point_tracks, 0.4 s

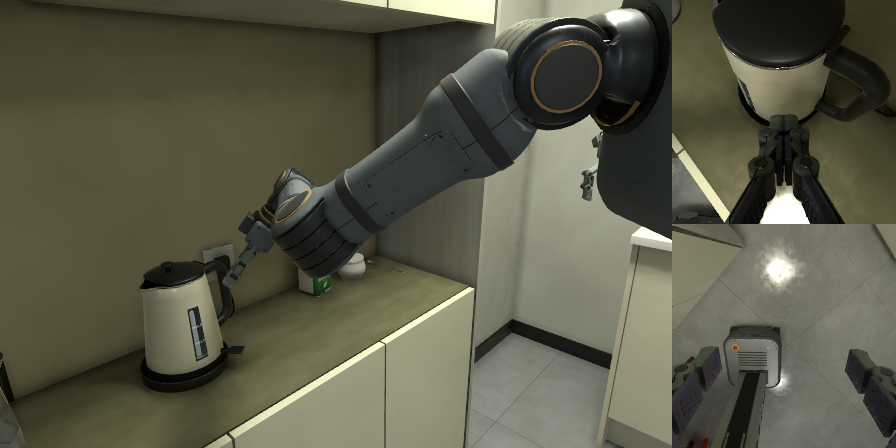R 659 -59 1044, 3 96 29, 100 -2 -3, 106. L -215 112 896, -59 79 20, -6 -29 96, 0. Camera 562, -3 -95 -30
0: (618.7, 148.0, 1.009)
1: (583.9, 199.1, 1.046)
2: (637.5, 197.9, 1.042)
10: (262.7, 231.7, 0.872)
11: (231.2, 275.5, 0.906)
12: (229.6, 279.4, 0.886)

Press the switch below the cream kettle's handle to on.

0: (619.1, 148.0, 1.008)
1: (584.1, 199.1, 1.045)
2: (637.9, 198.0, 1.041)
10: (264.7, 280.9, 0.884)
11: (235.9, 323.6, 0.919)
12: (234.4, 328.6, 0.899)
